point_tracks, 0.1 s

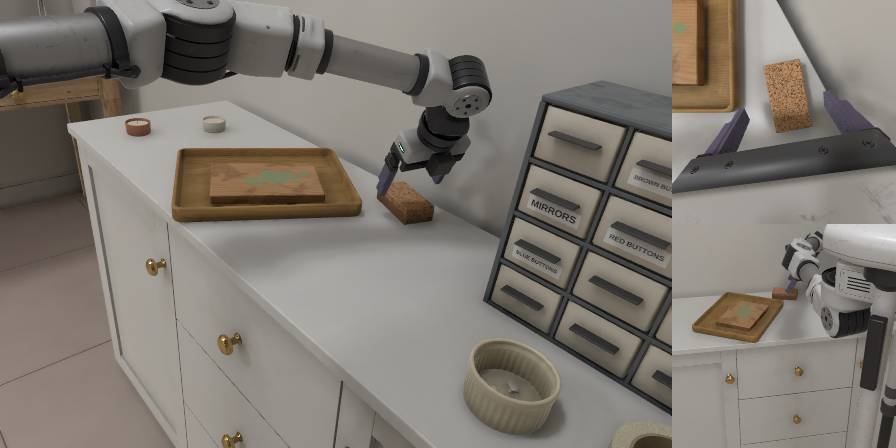R 129 -73 880, -20 51 84, 91 -21 35, 100. Camera 427, 9 -87 -49
0: (435.1, 135.4, 0.779)
1: (379.0, 187.0, 0.859)
2: (438.9, 174.6, 0.901)

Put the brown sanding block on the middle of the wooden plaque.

0: (429.9, 146.3, 0.799)
1: (375.6, 195.5, 0.879)
2: (434.6, 183.3, 0.920)
